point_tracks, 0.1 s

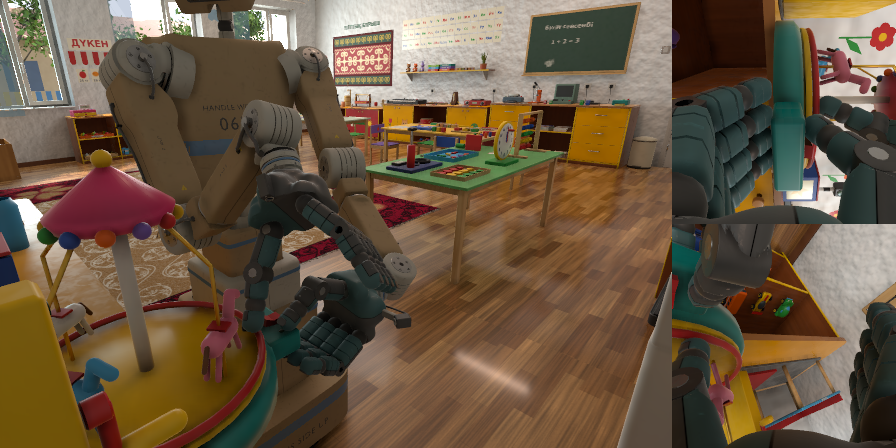R -31 94 527, 26 91 -32, 90 -35 -26, 156, tips 0 -95 180, 43 93 184, 14 93 184, -14 93 184, -43 93 184. L -64 176 616, -68 27 -68, -2 -94 -34, 31, tips 0 34 180, 43 -23 183, 14 -23 183, -14 -23 183, -43 -23 183. Camera 1107, -2 -94 -34
0: (291.5, 211.8, 0.565)
1: (255.4, 312.5, 0.550)
2: (373.3, 272.6, 0.504)
3: (0.000, -0.095, 0.180)
4: (0.043, 0.093, 0.184)
5: (0.014, 0.093, 0.184)
6: (-0.014, 0.093, 0.184)
7: (-0.043, 0.093, 0.184)
10: (344.8, 304.9, 0.698)
11: (292.6, 322.4, 0.607)
12: (294.5, 349.8, 0.625)
13: (0.000, 0.034, 0.180)
14: (0.043, -0.023, 0.183)
15: (0.014, -0.023, 0.183)
16: (-0.014, -0.023, 0.183)
17: (-0.043, -0.023, 0.183)

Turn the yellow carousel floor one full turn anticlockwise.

0: (270.9, 205.2, 0.591)
1: (238.6, 301.3, 0.582)
2: (345.5, 261.8, 0.528)
3: (0.000, -0.098, 0.179)
10: (344.8, 304.6, 0.698)
11: (293.0, 326.2, 0.610)
12: (294.2, 345.5, 0.622)
13: (0.000, 0.019, 0.175)
14: (0.043, -0.015, 0.181)
15: (0.014, -0.015, 0.181)
16: (-0.014, -0.015, 0.181)
17: (-0.043, -0.015, 0.181)
